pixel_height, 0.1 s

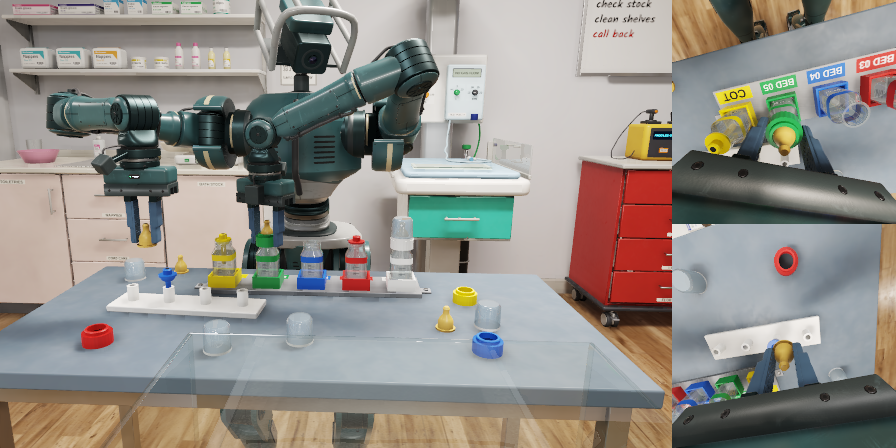R -332 211 830, 0 100 0, -100 0 6, 25. L -138 248 952, 1 100 0, 88 0 -48, 44. Base. Camera 354, 0 22 98, 100 -1 0

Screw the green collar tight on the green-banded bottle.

R145235143500500500495 L266238107501549500490 B500500500
